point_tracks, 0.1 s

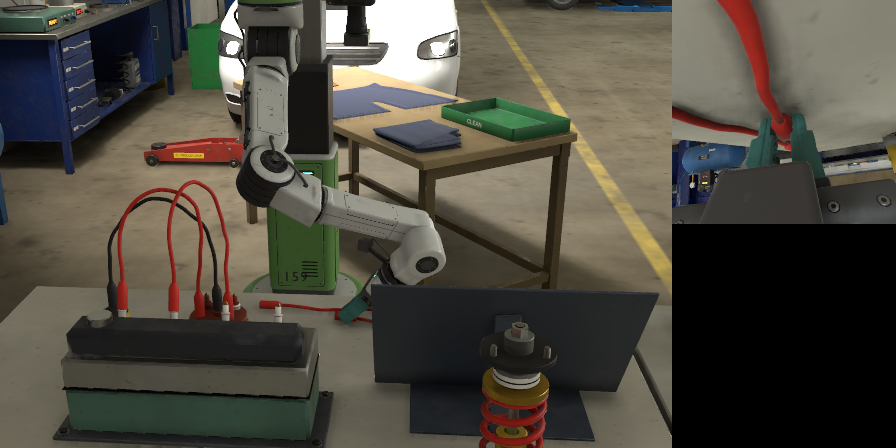R 25 187 1724, -67 59 46, -31 35 -89, 17. Base. Camera 1578, -1 -93 -36
0: (386.8, 280.5, 1.669)
1: (349.5, 308.4, 1.741)
2: (344.3, 316.2, 1.708)
base: (0.000, 0.000, 0.000)

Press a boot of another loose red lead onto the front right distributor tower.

0: (384.2, 273.1, 1.665)
1: (346.4, 303.8, 1.729)
2: (343.5, 307.9, 1.711)
